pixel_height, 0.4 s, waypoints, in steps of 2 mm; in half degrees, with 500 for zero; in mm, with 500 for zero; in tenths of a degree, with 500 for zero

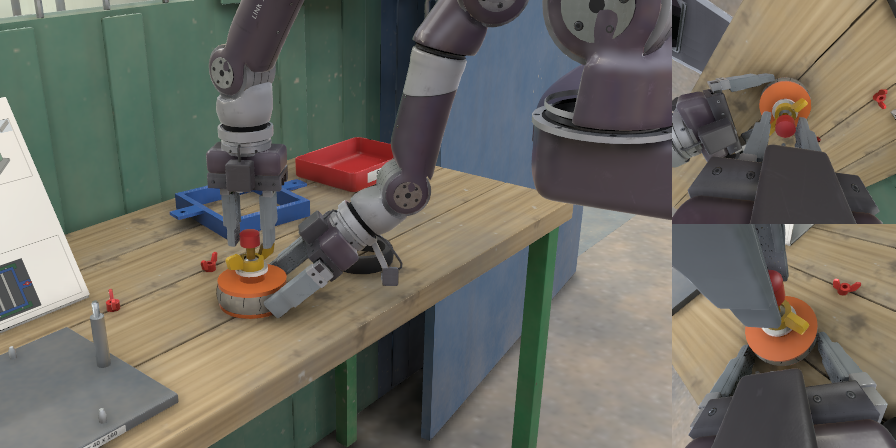R -89 491 966, -78 62 -8, -10 0 100, 92. L -118 411 962, 0 100 0, -99 0 16, 37. Base. Camera 1312, -1 38 92, 100 1 0

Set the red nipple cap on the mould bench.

R275289409500500499487 L250235451500601501500 B500500500
